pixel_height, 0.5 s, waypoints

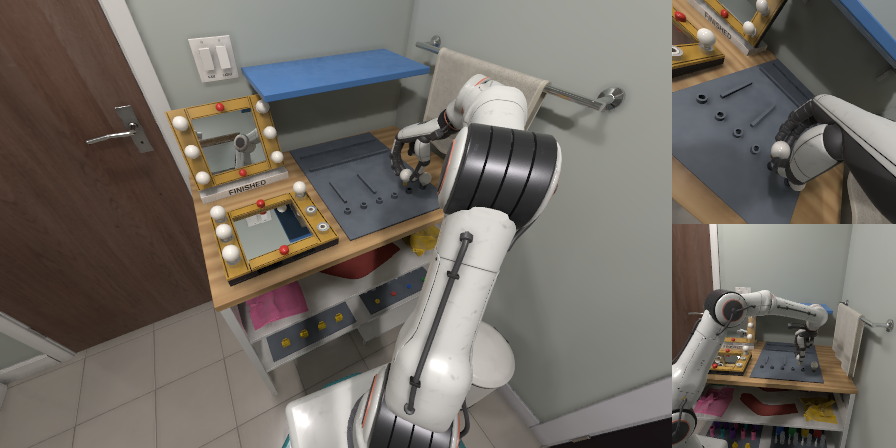R 222 492 721, 0 100 0, -62 0 78, 29, tips 21 41 176, 33 91 178, 9 92 177, -14 58 81, -31 59 73. Base. Head -20 45. Camera 584, 0 71 71, 100 0 0

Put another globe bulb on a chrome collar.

R382172109499457499485t501513497i499494498m500494498r500503499l501500500 B500500500 E500500
